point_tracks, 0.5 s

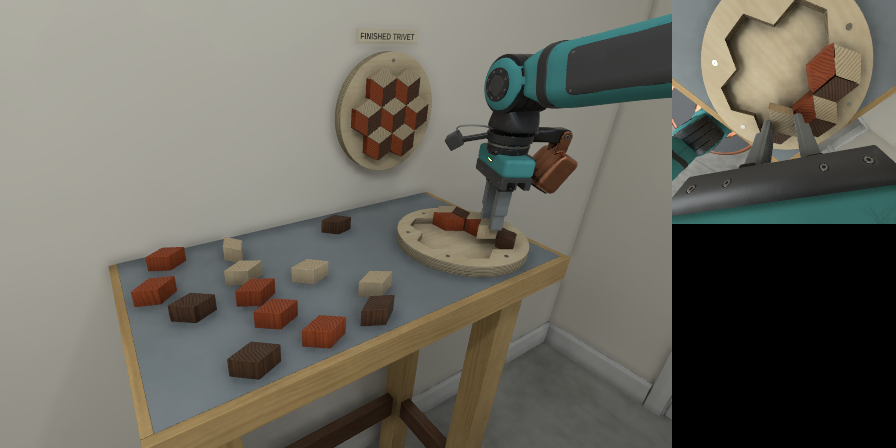R 274 -10 688, -2 90 44, -3 -44 90, 29. Camera 342, 2 -90 -44
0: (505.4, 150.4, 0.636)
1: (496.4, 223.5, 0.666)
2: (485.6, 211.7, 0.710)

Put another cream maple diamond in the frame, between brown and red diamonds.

0: (504.9, 156.1, 0.640)
1: (497.6, 230.4, 0.664)
2: (483.7, 214.6, 0.722)
